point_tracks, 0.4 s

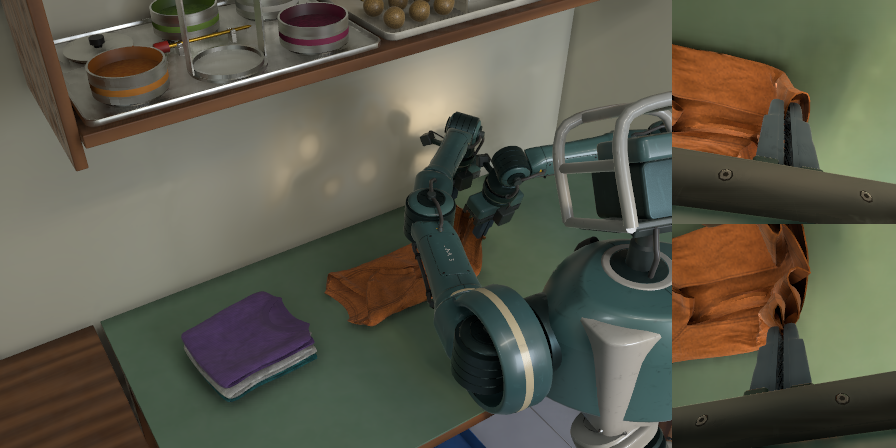R 306 14 1580, -13 60 79, 86 -33 38, 3. L 249 -47 1668, -5 70 71, 86 -32 39, 3. Base. Camera 1075, -4 -80 -59
0: (496.3, 194.2, 1.485)
1: (475.2, 231.5, 1.576)
2: (483.6, 228.0, 1.584)
10: (455.2, 161.2, 1.582)
11: (450.4, 200.5, 1.672)
12: (441.9, 203.7, 1.663)
base: (0.000, 0.000, 0.000)

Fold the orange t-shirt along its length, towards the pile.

0: (496.3, 194.2, 1.484)
1: (475.7, 231.3, 1.576)
2: (483.2, 228.2, 1.583)
10: (455.1, 161.2, 1.582)
11: (450.8, 200.2, 1.672)
12: (441.5, 203.9, 1.662)
base: (-0.010, 0.063, 0.001)
